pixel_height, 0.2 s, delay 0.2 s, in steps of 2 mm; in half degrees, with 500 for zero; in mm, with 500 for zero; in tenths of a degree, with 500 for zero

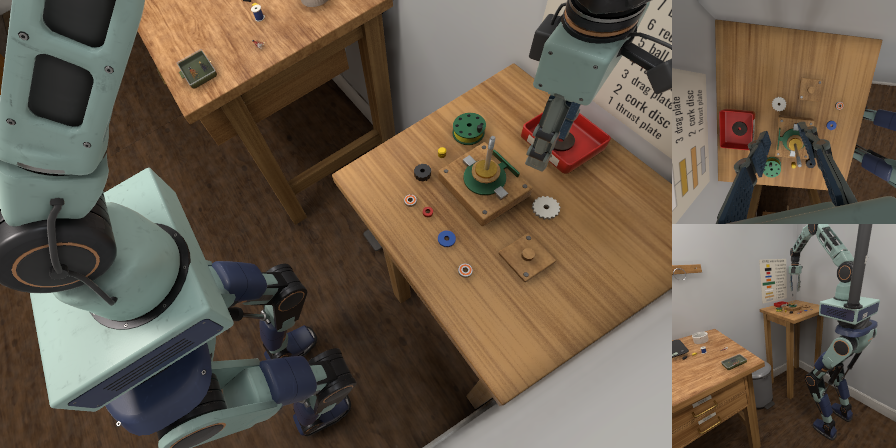R 192 493 354, 0 100 0, -62 -1 -78, 50. Base. Camera 1479, -17 87 46, 98 19 0

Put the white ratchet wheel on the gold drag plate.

R558180452500500499500 B500500500
